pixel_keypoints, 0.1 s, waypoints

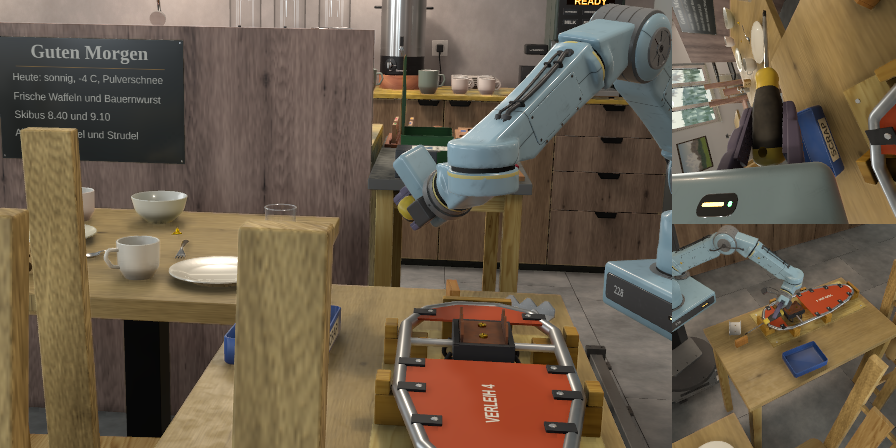R 112 -7 1358, -34 33 88, 55 83 -10, 31. Base. Camera 445, 2 -98 -21

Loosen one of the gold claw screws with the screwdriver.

R633384449596452450598471446 B500500500
